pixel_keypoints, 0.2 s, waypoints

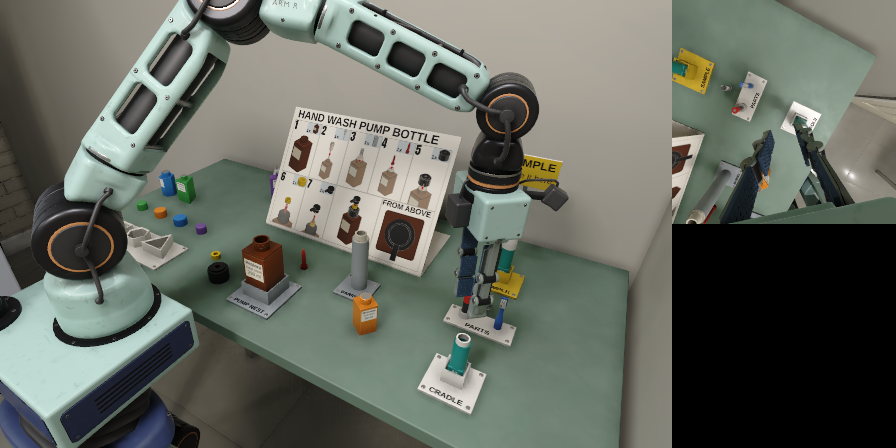R 201 105 640, 1 86 51, 15 50 -85, 37. Base. Camera 563, 0 -86 -51

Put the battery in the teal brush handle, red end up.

R647493529624577525645611529
